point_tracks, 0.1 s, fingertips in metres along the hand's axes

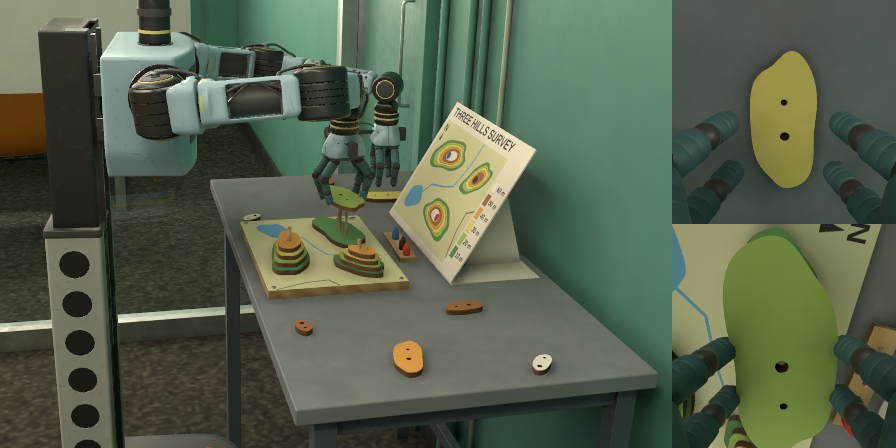R 14 -63 1922, -3 94 34, 91 -11 39, 58, tips 18 -37 130, 19 38 131, -19 38 131, -19 -37 131. L 116 -116 2233, -3 94 33, -12 -33 93, 55, tips 19 36 131, 19 -36 131, -19 -35 131, -19 35 131. Base. Camera 1521, 3 -94 -34
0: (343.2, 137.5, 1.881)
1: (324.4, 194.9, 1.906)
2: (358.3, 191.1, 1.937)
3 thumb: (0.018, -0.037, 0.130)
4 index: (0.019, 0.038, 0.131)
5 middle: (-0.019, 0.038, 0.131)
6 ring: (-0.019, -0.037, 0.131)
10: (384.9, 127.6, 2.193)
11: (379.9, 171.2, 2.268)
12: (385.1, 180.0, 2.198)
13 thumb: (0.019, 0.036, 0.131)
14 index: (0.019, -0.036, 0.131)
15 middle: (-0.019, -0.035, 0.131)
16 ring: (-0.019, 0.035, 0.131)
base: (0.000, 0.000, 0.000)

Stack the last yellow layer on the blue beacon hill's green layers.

0: (343.0, 137.3, 1.881)
1: (327.5, 194.3, 1.909)
2: (355.0, 191.2, 1.934)
3 thumb: (0.018, -0.008, 0.123)
4 index: (0.019, -0.007, 0.114)
5 middle: (-0.019, -0.007, 0.115)
6 ring: (-0.019, 0.006, 0.115)
10: (385.2, 127.8, 2.194)
11: (380.4, 171.1, 2.271)
12: (385.6, 180.2, 2.200)
15 middle: (-0.019, -0.036, 0.131)
16 ring: (-0.019, 0.036, 0.131)
